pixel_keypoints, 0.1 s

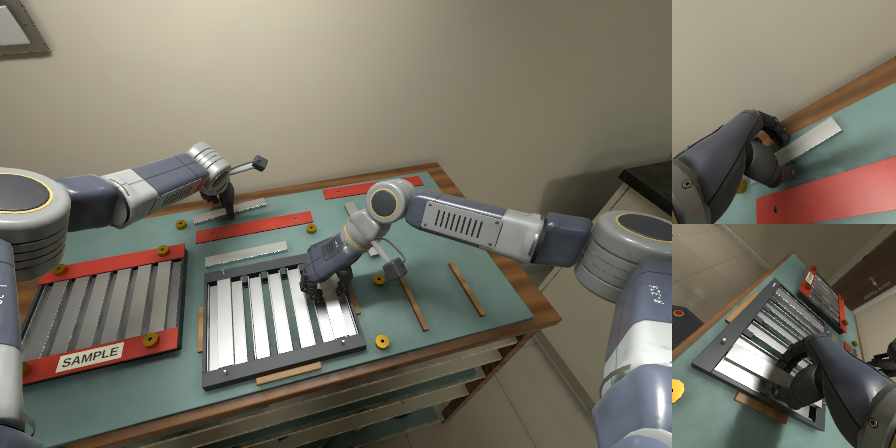R -15 135 639, 2 68 74, -97 19 -15, 21, tips 14 27 124, 24 63 126, 6 64 125, -10 43 56, -22 42 51. L -269 -41 823, 0 69 72, 39 66 -64, 37, tips 15 -21 125, 23 -73 125, 6 -74 126, -10 -40 67, -21 -39 59. Base. Camera 1457, 0 -69 -72

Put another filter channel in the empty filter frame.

R489547504498600502485604505t501511497i499493498m500496498r500500500l501500500 L381419504t500500500i500501500m500500500l500500500 B500500500
